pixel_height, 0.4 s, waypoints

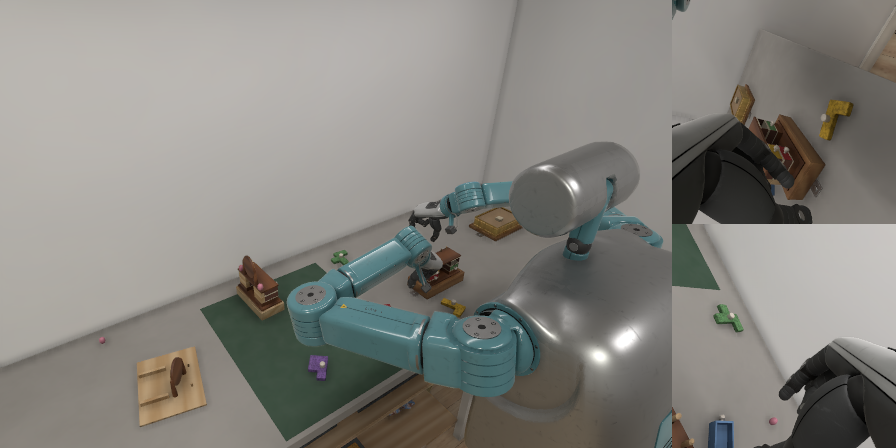R 266 694 1112, 4 96 28, -78 -15 61, 33, tips 15 14 125, 15 80 126, 6 44 74. L 219 722 912, -23 92 31, -82 -1 -58, 11, tips 15 -28 125, 15 -65 126, 6 -43 75. Base. Camera 844, 0 51 86, 100 -1 0

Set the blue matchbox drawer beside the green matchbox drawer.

R418235121499552488499t500500500i500500500m500500501 L416281123500500500501t500500500i500500500m500500500 B500500500
